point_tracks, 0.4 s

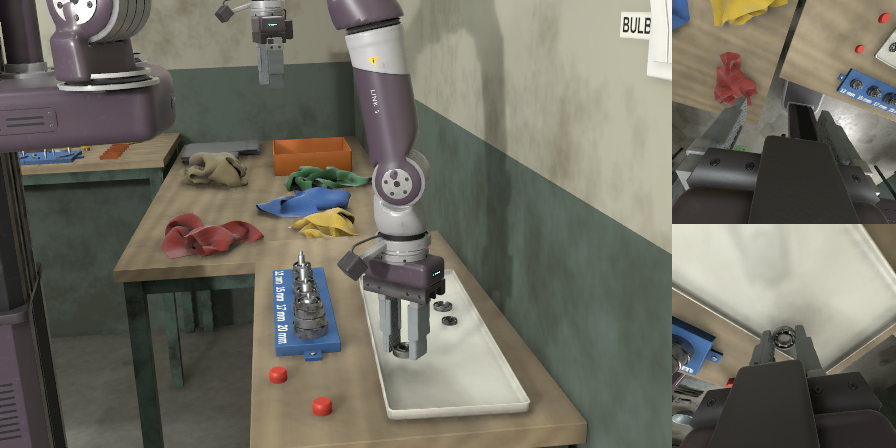R 90 157 988, 4 96 28, 78 14 -61, 30. L -127 -283 1489, 4 96 29, 27 27 -93, 94. Base. Camera 473, -4 -96 -28
0: (402.4, 256.1, 0.955)
1: (388.1, 338.4, 1.003)
2: (420.0, 347.6, 0.973)
10: (266.4, 16.5, 1.455)
11: (276.1, 82.2, 1.436)
12: (265.1, 77.0, 1.542)
base: (0.000, 0.000, 0.000)

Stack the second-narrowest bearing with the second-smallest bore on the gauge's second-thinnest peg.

0: (367.9, 220.1, 1.019)
1: (358.7, 299.7, 1.065)
2: (381.4, 305.7, 1.041)
10: (266.2, 16.7, 1.456)
11: (276.0, 82.2, 1.438)
12: (265.0, 77.1, 1.543)
